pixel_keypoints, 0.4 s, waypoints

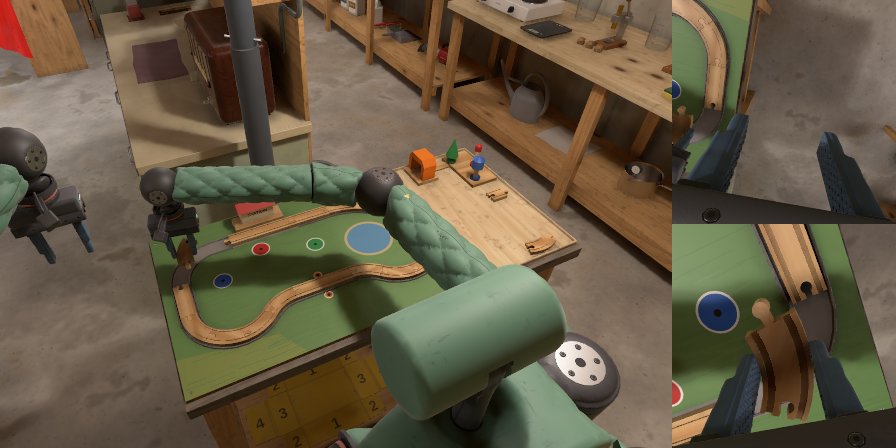R -388 69 1172, 3 74 68, -97 18 -16, 39. L -491 49 845, 2 73 68, -91 30 -30, 54. Base. Camera 965, -2 -73 -68

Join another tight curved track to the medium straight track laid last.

R326510529347557526330560530 L205462500 B500500500
